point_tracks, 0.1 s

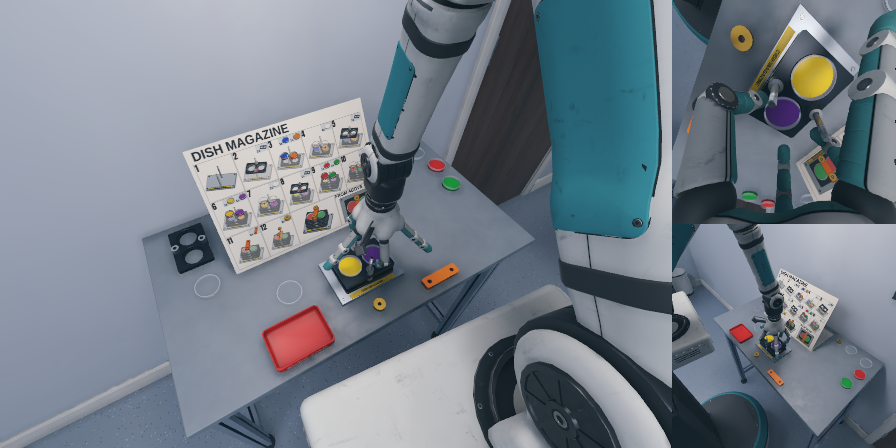R 85 51 733, 0 62 78, -20 -77 61, 70, tips 0 -43 146, 112 -36 130, 26 35 146, -26 35 145, -112 -37 130. Base. Camera 687, 0 -62 -78
0: (378.0, 211.1, 0.639)
1: (378.3, 262.6, 0.706)
2: (367.5, 230.1, 0.761)
3: (0.000, -0.043, 0.146)
4: (0.112, -0.036, 0.130)
5: (0.026, 0.035, 0.146)
6: (-0.026, 0.035, 0.145)
7: (-0.112, -0.037, 0.130)
base: (0.000, 0.000, 0.000)

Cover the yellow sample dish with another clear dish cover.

0: (377.7, 196.7, 0.605)
1: (378.0, 252.1, 0.672)
2: (366.8, 219.1, 0.727)
4: (0.113, -0.037, 0.129)
7: (-0.113, -0.037, 0.129)
